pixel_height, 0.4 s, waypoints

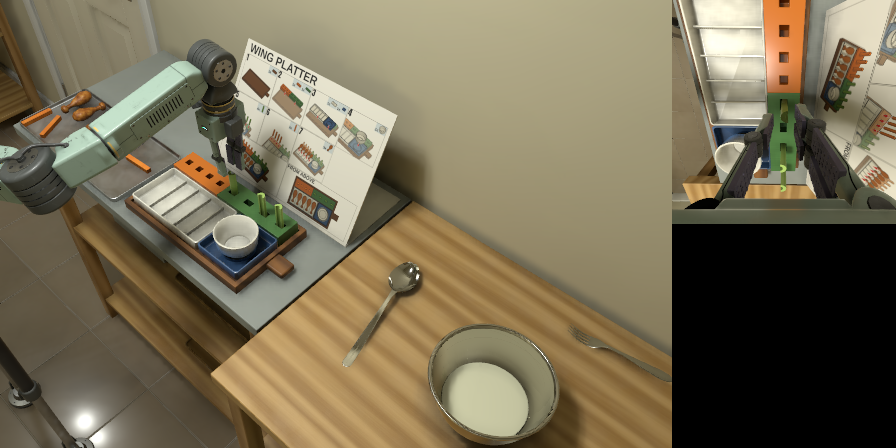R -225 905 1007, 0 100 0, 66 0 75, 27. Base. Camera 1035, 0 74 68, 100 0 0

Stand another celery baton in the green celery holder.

R230174097500498500500 B500500500
